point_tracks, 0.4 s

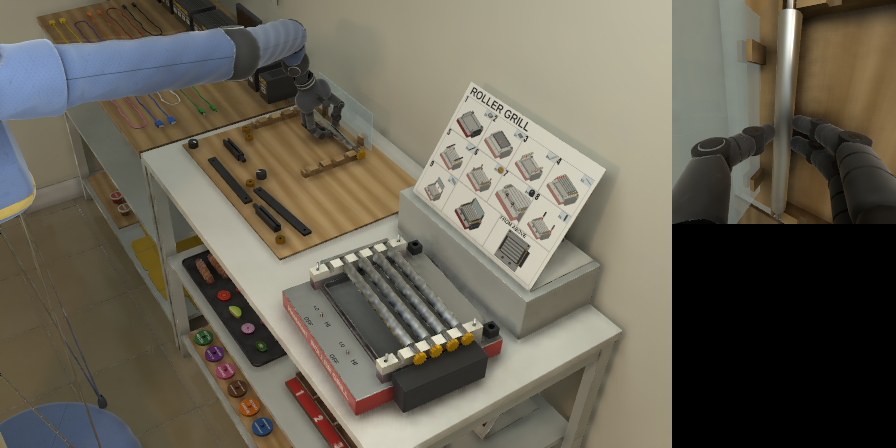R -21 -293 2333, 34 57 75, -78 62 -12, 19, tips 0 -22 176, 15 19 177, -15 19 178. Base. Camera 2160, 0 -78 -63
0: (313.4, 97.7, 2.243)
1: (333.0, 121.3, 2.336)
2: (322.8, 129.2, 2.331)
3: (0.000, -0.022, 0.176)
4: (0.015, 0.019, 0.177)
5: (-0.015, 0.019, 0.178)
base: (0.000, 0.000, 0.000)

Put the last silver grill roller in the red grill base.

0: (313.4, 90.0, 2.228)
1: (331.0, 115.7, 2.319)
2: (324.9, 120.4, 2.316)
3: (0.000, 0.003, 0.165)
4: (0.015, 0.002, 0.171)
5: (-0.015, 0.002, 0.171)
